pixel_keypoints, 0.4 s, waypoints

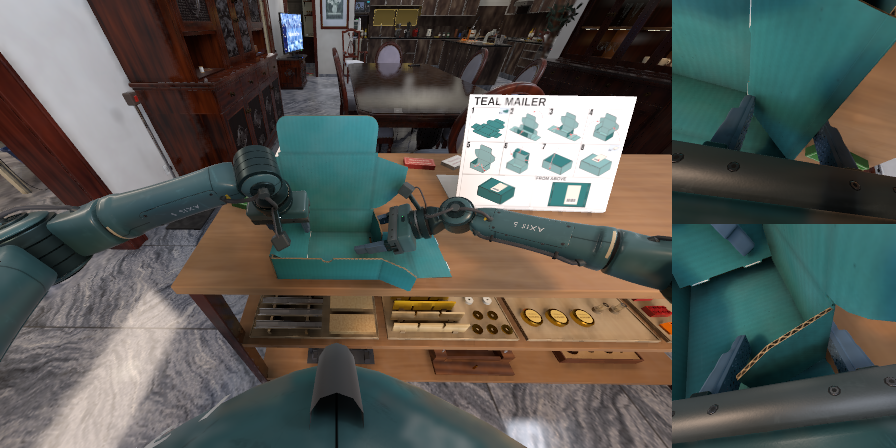R 65 30 547, -85 23 47, 21 -68 71, 75. L -103 9 522, 6 41 91, -100 5 4, 60. Base. Head 0 42. Camera 1225, 0 -75 -67

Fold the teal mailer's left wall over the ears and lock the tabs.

R574507511523544520528505508 L433469512442506507454506512 B500500500
